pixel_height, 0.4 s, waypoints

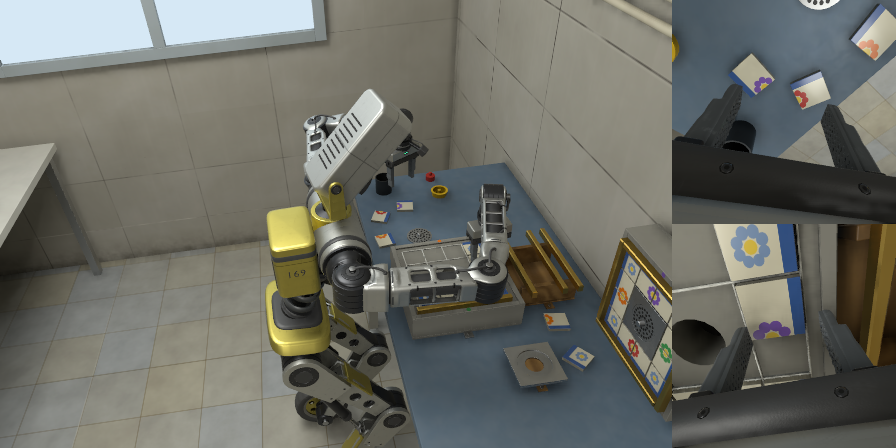R 345 1051 1175, 0 100 -1, 98 0 19, 62. L 140 999 1524, 0 100 0, -83 0 -56, 74. Base. Camera 1161, -5 61 79, 100 8 0

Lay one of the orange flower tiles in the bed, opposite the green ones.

R509265120497448498504 L400177162 B500500500
